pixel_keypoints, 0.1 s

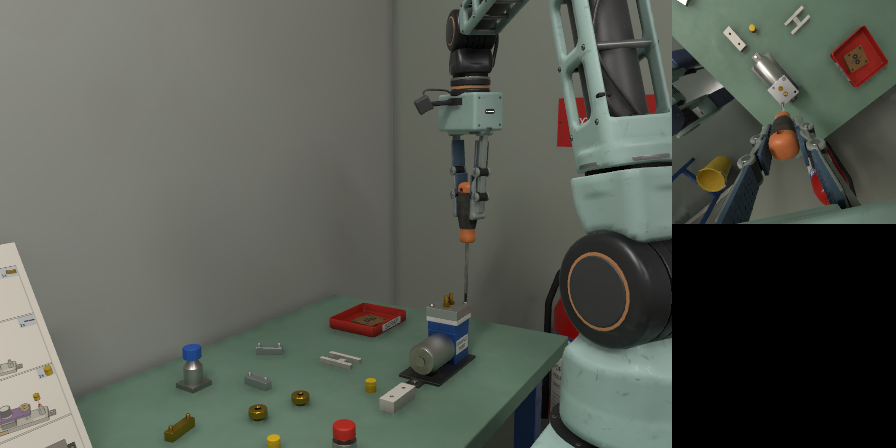R 222 -32 997, 2 99 16, -46 -13 88, 30. Base. Camera 402, -2 -99 -16

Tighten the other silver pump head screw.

R631363502640473509619470494 B500500500
